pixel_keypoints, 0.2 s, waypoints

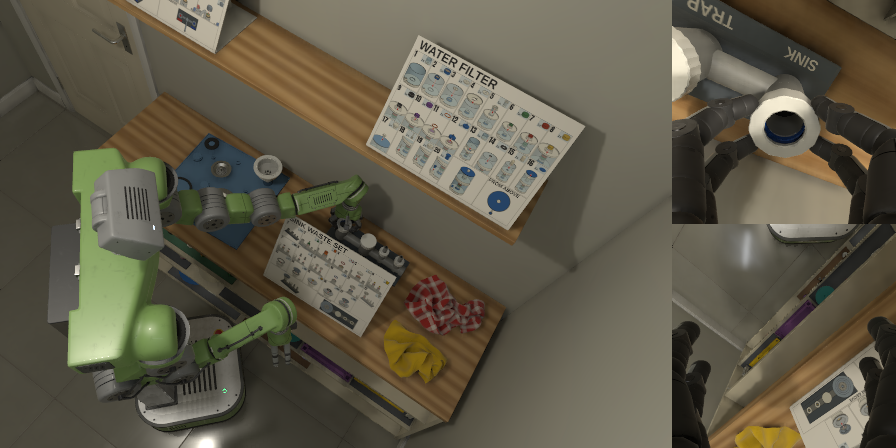R -179 355 1578, -11 46 88, -20 -88 43, 126, tips 18 -74 147, 18 74 147, -18 74 147, -18 -74 147. L 32 0 1902, -12 46 88, -98 -18 -3, 39, tips 19 28 146, 18 -27 146, -18 -28 146, -18 29 146. Base. Camera 1775, 12 -46 -88

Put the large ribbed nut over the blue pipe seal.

R442653500445705500438636500i500500500m500500500 L512475501502496502513501500t499484496i502524492m502525492r502474492 B500500500
